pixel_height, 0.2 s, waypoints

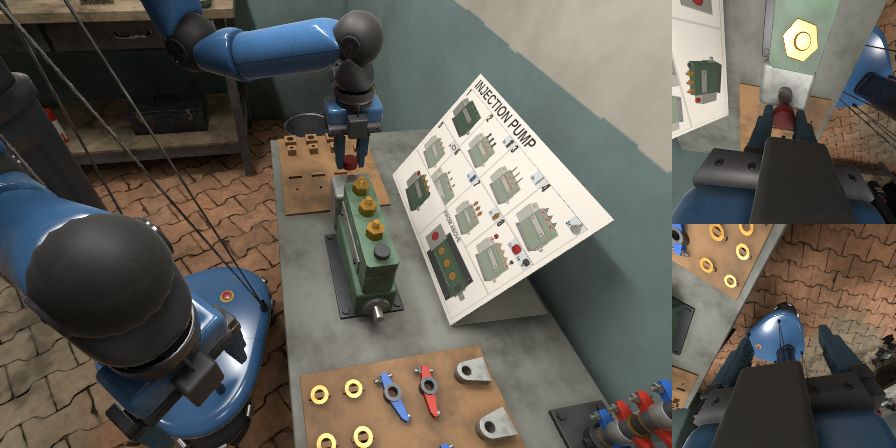R -136 409 124, 0 100 0, -56 0 -83, 94. L 40 426 559, 0 100 0, -99 0 -17, 31. Base. Camera 590, 2 74 67, 100 -3 0

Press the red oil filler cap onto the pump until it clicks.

R199389182 L353164167500500500493 B500500500
